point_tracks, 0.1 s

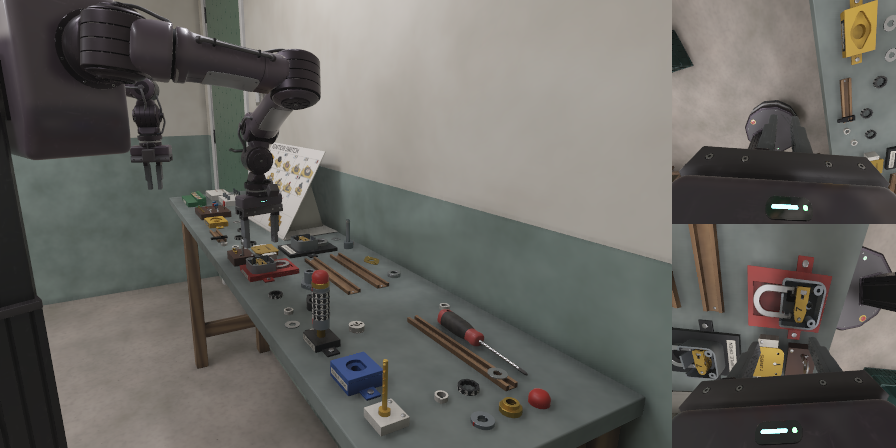R -194 42 1188, 1 97 26, -79 16 -59, 69. L -553 -118 1408, 1 97 26, 99 -4 11, 18. Base. Camera 411, -1 -97 -26
0: (257.7, 193.5, 1.157)
1: (275.0, 236.0, 1.214)
2: (244.3, 242.4, 1.161)
10: (149.8, 144.8, 1.377)
11: (160.8, 184.2, 1.410)
12: (147.8, 184.6, 1.406)
base: (0.000, 0.000, 0.000)

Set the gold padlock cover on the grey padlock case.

0: (257.9, 192.2, 1.172)
1: (272.5, 232.4, 1.246)
2: (247.3, 242.4, 1.162)
10: (149.7, 144.7, 1.376)
11: (160.7, 184.1, 1.409)
12: (147.8, 184.5, 1.405)
